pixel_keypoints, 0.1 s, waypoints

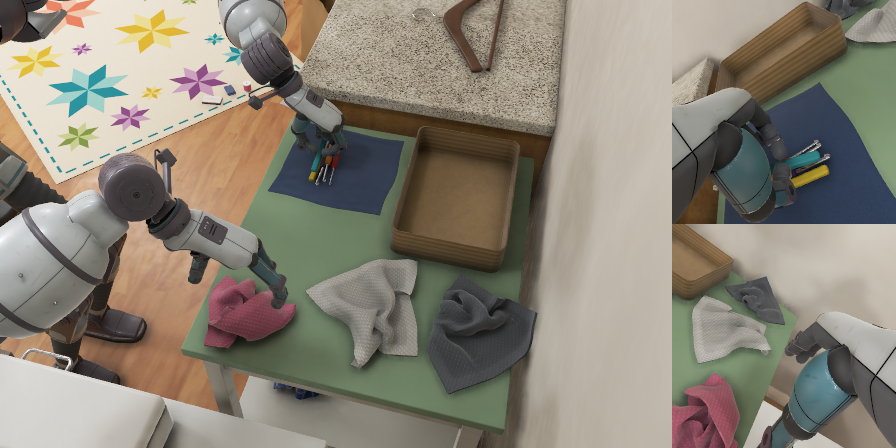R -161 97 1065, 1 65 76, 97 17 -16, 119, tips 21 -14 152, 30 130 154, 6 130 155. L -34 -161 1493, 0 66 75, -98 -16 14, 0, tips 24 -43 133, 28 -70 136, 9 -56 78. Camera 1079, -1 -65 -76

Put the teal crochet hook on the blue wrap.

R390519501360577501441601501 L483342515479401514490404514t501495498i501504498m500500500
